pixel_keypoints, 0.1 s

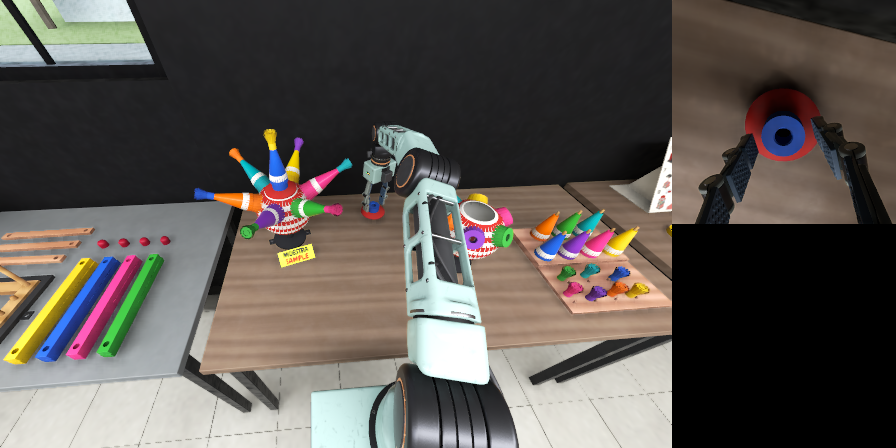R 147 -81 957, 0 70 71, 84 -38 38, 64. Base. Camera 660, 0 -70 -71

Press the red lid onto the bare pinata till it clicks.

R541429502530472506543464497 B500500500
